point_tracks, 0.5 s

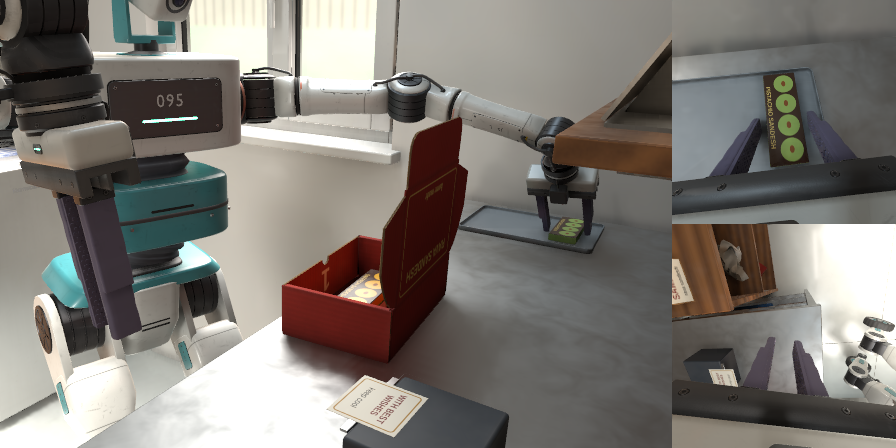R -192 79 512, 13 95 29, -68 -13 72, 28. L 498 4 1274, 34 63 69, 86 9 -51, 72. Base. Camera 404, 3 -95 -30
0: (78.5, 180.2, 0.477)
1: (125.5, 321.6, 0.495)
2: (102.4, 308.1, 0.529)
10: (562.0, 187.4, 1.191)
11: (589.0, 227.2, 1.251)
12: (543.9, 223.1, 1.298)
base: (0.000, 0.000, 0.000)

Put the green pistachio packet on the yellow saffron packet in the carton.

0: (78.4, 180.3, 0.477)
1: (125.3, 321.7, 0.495)
2: (102.2, 308.2, 0.529)
10: (561.9, 187.6, 1.191)
11: (584.0, 226.9, 1.256)
12: (548.6, 223.7, 1.293)
